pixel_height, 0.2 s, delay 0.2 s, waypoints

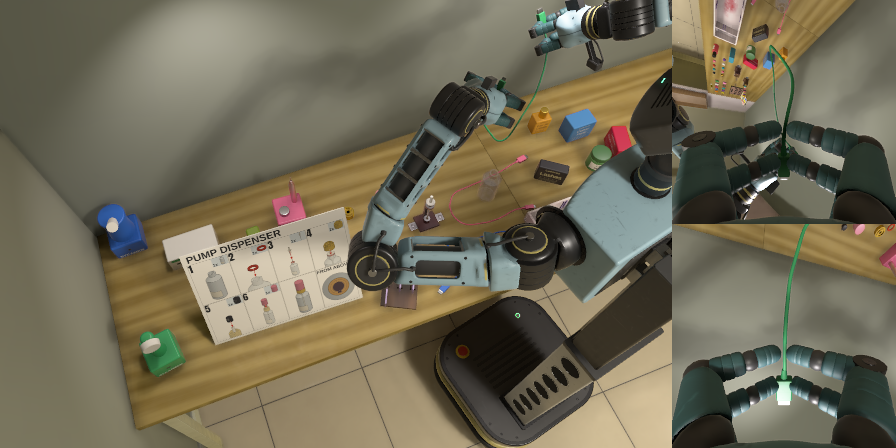R 395 909 910, -41 71 57, -81 0 -58, 4, tips 19 -10 109, 19 10 109, -19 13 110, -19 -13 110. L 280 905 738, 49 63 61, -78 0 62, 3, tips 19 10 109, 19 -10 109, -19 -11 109, -19 11 109. Base. Camera 1472, -3 89 46, 100 3 0

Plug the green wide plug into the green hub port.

R541031563500500500499t500500500i500500500m500476474r500524474 L495097567500500500499t500499500i500501500m500522476r500478475 B512514515
